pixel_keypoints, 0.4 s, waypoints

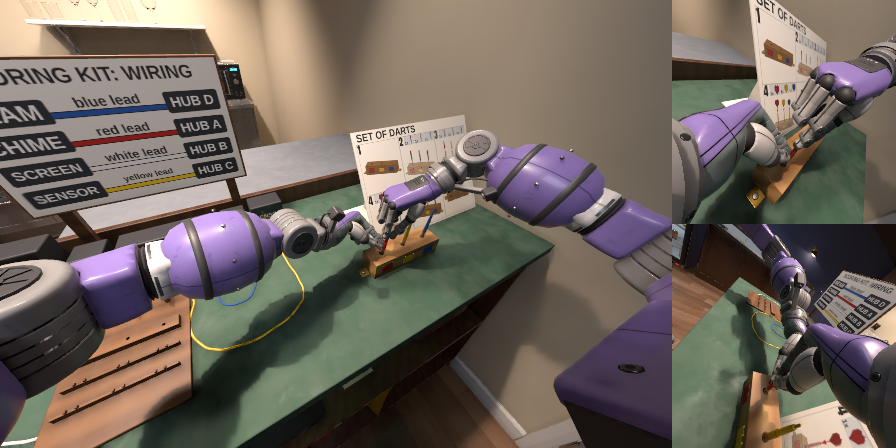R 116 21 492, -25 78 57, -95 -10 -29, 0, tips 15 36 125, 16 53 126, 7 44 66, -10 42 59. L 101 42 518, 81 51 29, -10 61 -78, 0, tips 11 -42 124, 17 -49 125, 6 -44 67, -10 -41 60. Base. Head -24 38. Camera 430, 0 -79 -62

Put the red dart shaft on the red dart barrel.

R577442502557514503547512500t501495499i499506500m500500501r500500501 L503486500545531499544522499t504496499i501504499m500500500r500500500 B500500500 E501500
